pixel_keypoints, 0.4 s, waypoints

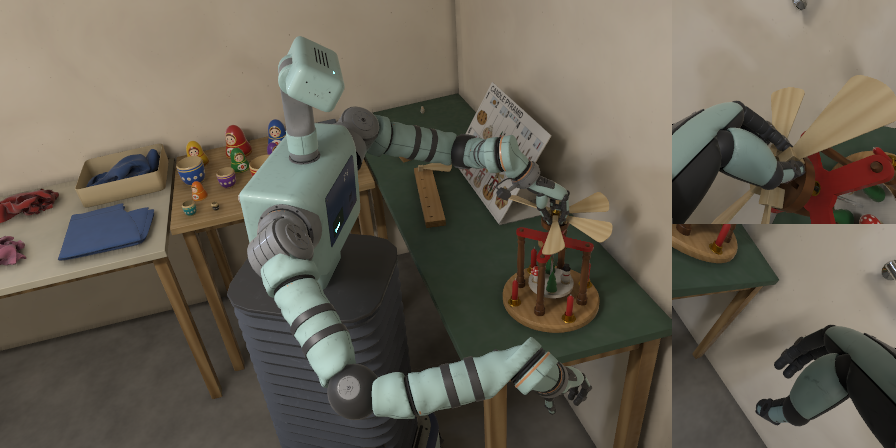R 417 328 1096, 15 81 57, 89 -36 27, 35, tips 12 15 104, 18 63 106, 4 63 105. L 491 -9 1339, 27 80 55, -93 6 36, 1, tips 13 -30 104, 15 -49 105, 6 -38 52. Base. Camera 1897, -16 -81 -57

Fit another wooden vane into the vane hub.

R729699500714774501735756499t500500500i500500500m500500500 L713427501709494502723493500t500503500i500497500m500500500 B500500500
